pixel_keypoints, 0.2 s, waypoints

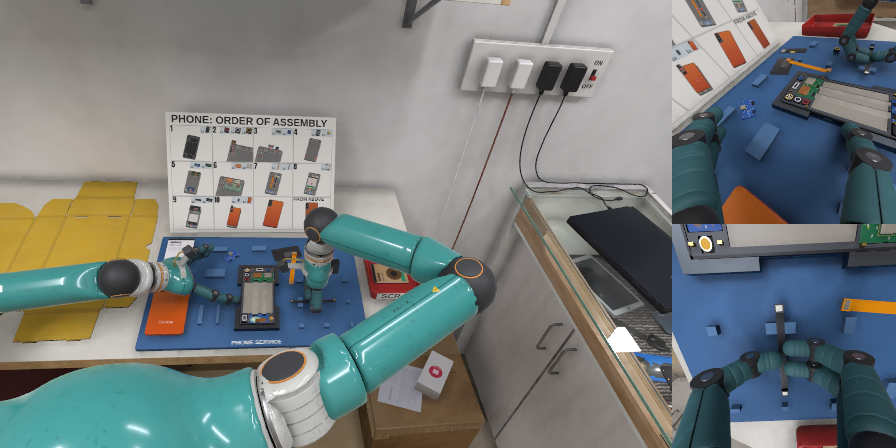R -52 177 1068, -11 74 66, -11 -67 74, 0, tips 0 -10 128, 12 7 130, -12 7 130. L -265 115 1067, 61 5 79, 53 71 -46, 126, tips 0 74 146, 12 -74 147, -12 -74 147. Base. Camera 849, 11 -75 -65

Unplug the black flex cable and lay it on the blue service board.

R481561501477622499476608504t500498501i500502501m500502501 L340578503399613505372540502t500502499 B500500500
